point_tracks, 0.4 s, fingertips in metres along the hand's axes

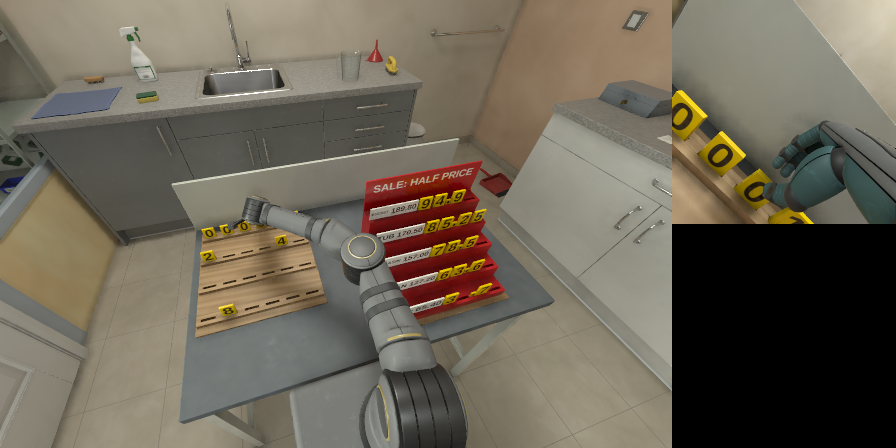R -260 -28 899, -8 50 86, -28 -84 46, 17, tips 12 24 104, 17 54 105, 3 54 105. Base. Head -17 46. Camera 699, 0 -70 -72
0: (250.4, 193.4, 0.796)
1: (258.3, 219.4, 0.891)
2: (256.7, 210.3, 0.908)
3 thumb: (0.012, 0.024, 0.104)
4 index: (0.017, 0.054, 0.105)
5 middle: (0.003, 0.054, 0.105)
base: (0.000, 0.000, 0.000)
head: (-0.288, 0.799)

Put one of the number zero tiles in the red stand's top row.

0: (252.1, 199.0, 0.810)
1: (259.5, 222.2, 0.909)
2: (258.4, 216.1, 0.920)
3 thumb: (0.012, 0.030, 0.104)
4 index: (0.017, 0.046, 0.106)
5 middle: (0.003, 0.047, 0.105)
head: (-0.290, 0.799)
